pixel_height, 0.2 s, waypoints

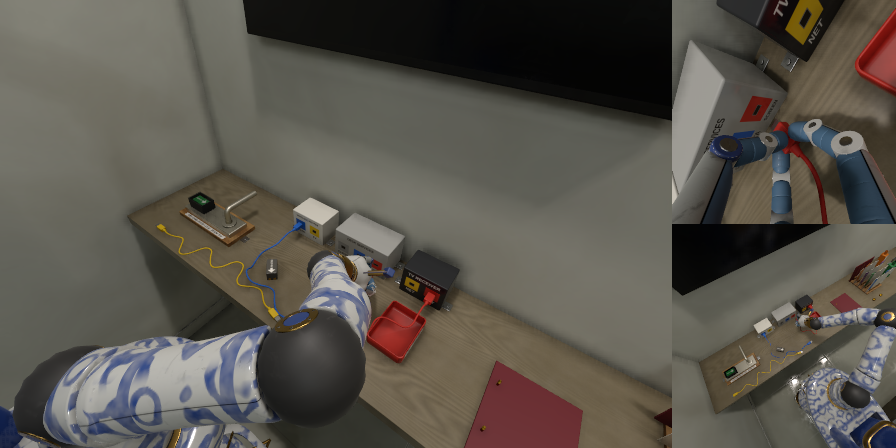R 95 646 543, 41 73 55, -44 69 -58, 8, tips 0 -4 143, 15 5 146, -15 5 146. Base. Camera 705, 2 65 76, 100 -2 0

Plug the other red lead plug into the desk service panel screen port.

R368274056500500499502t500499501i468493479m532494479 B500500500
